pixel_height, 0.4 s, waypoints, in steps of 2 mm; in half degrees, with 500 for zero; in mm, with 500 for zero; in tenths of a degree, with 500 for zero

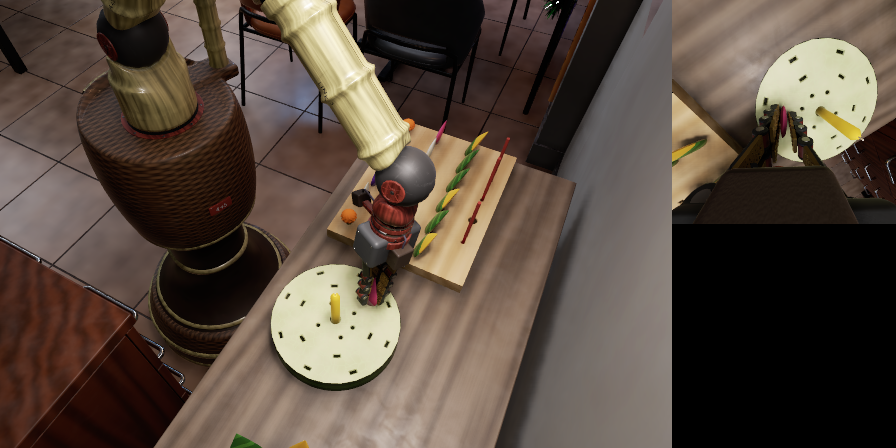R 52 757 418, -13 99 -10, -83 -17 -53, 14. Base. Camera 1640, -1 80 60, 100 1 0

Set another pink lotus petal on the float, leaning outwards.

R370289445500500500504 B500500500
